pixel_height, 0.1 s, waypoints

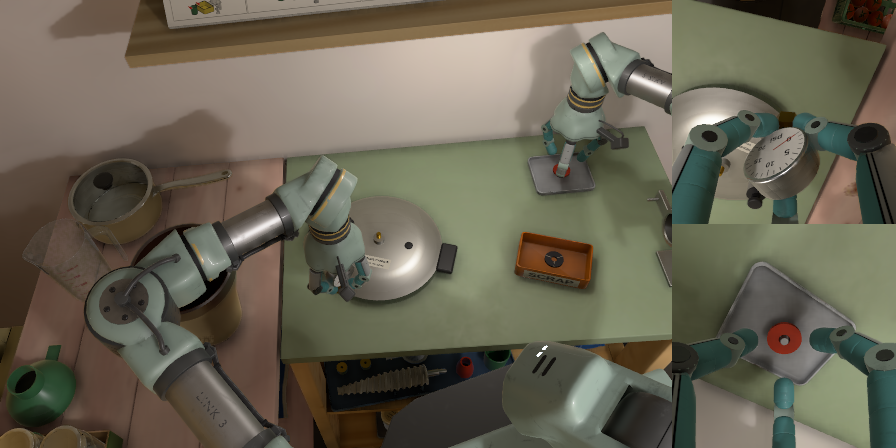R 361 909 765, 0 100 0, -100 0 -9, 47, tips 0 -32 146, 27 16 147, -27 16 146. L -79 841 477, 0 100 -1, -73 -1 -68, 15, tips 0 17 146, 13 -6 146, -14 -6 146. Base. Camera 962, -8 82 57, 99 10 0

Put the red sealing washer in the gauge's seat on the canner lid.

R562165028500500500491t500504500i495498500m504498500 L339279121500499499485t500482490i487513491m510510493 B500500500
